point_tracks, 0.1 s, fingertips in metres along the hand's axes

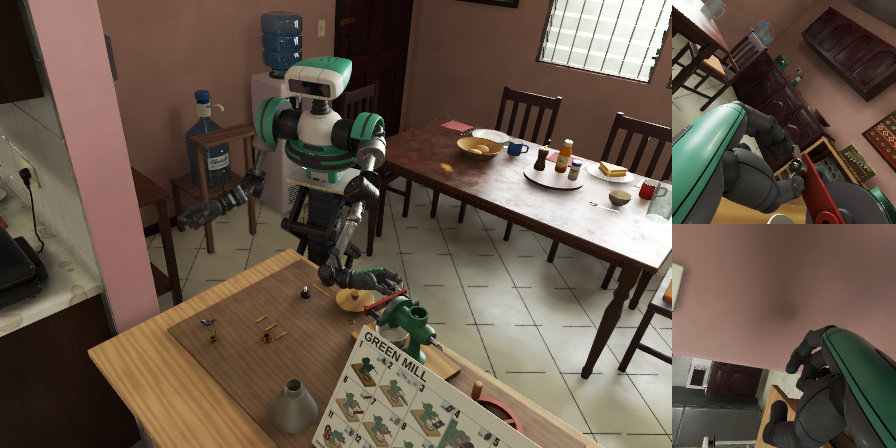R -491 -13 1606, -16 42 -90, -94 22 27, 19, tips 17 23 106, 17 70 107, 6 44 74, -10 40 66, -22 39 59. L 172 193 1404, 60 42 -68, -80 36 -48, 24, tips 16 -27 125, 23 -66 126, 6 -66 125, -10 -40 66, -22 -39 60. Base. Camera 1026, 4 -85 -52
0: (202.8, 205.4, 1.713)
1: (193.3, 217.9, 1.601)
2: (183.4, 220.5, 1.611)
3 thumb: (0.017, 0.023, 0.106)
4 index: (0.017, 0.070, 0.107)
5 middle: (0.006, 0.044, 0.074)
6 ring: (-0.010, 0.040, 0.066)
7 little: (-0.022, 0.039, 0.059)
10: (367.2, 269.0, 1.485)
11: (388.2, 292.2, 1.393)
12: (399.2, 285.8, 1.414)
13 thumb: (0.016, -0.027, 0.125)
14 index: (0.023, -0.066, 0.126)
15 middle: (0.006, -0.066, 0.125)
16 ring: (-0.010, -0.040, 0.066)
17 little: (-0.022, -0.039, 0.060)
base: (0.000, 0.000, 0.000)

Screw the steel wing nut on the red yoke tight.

0: (202.8, 205.5, 1.713)
1: (193.3, 218.0, 1.600)
2: (183.4, 220.6, 1.611)
3 thumb: (0.017, 0.023, 0.107)
7 little: (-0.021, 0.039, 0.059)
10: (367.6, 269.2, 1.486)
11: (390.4, 291.9, 1.399)
12: (397.6, 286.6, 1.411)
13 thumb: (0.003, -0.035, 0.121)
14 index: (0.024, -0.061, 0.124)
17 little: (-0.021, -0.039, 0.060)
